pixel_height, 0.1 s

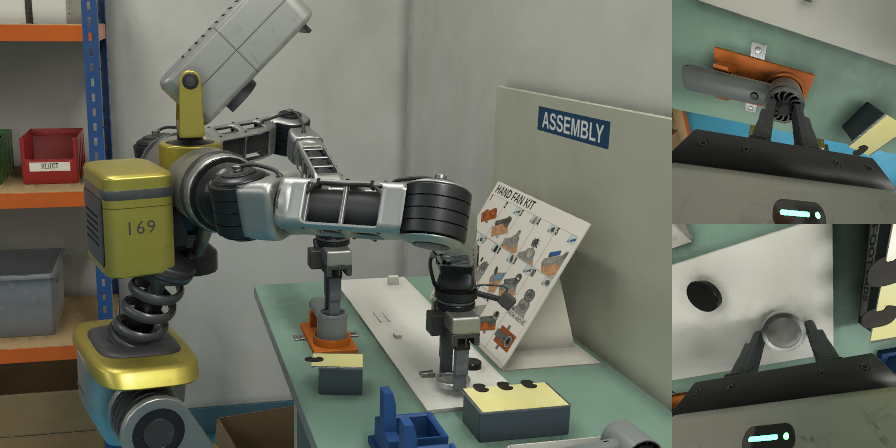R 199 572 1356, 0 100 1, 20 1 -98, 58. L -3 521 1563, 0 100 0, 23 0 -97, 24. Base. Camera 604, 0 23 97, 100 -1 0

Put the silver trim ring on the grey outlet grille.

R433356052500500500492 L331297097500500500500
